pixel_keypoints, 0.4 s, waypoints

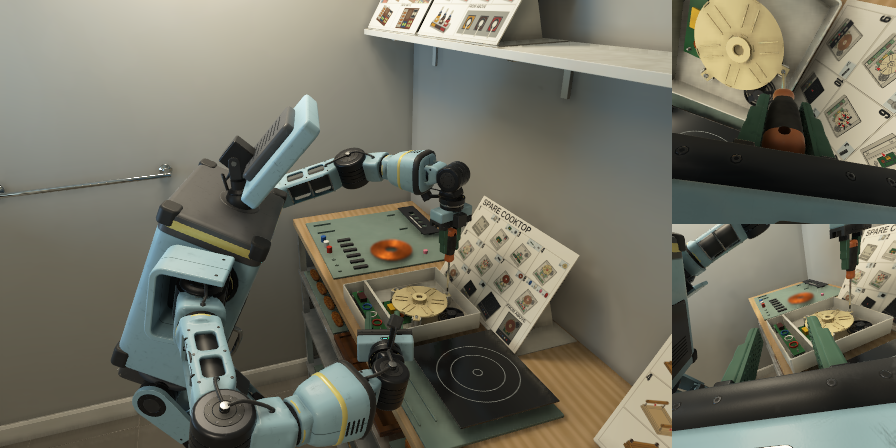R 103 206 1103, 4 -41 91, 100 -3 -6, 50. L 319 64 1413, 4 91 42, 86 -24 44, 33. Base. Camera 855, -4 -91 -42

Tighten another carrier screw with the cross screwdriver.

R548690500 L614479502614536496608538508 B500500500
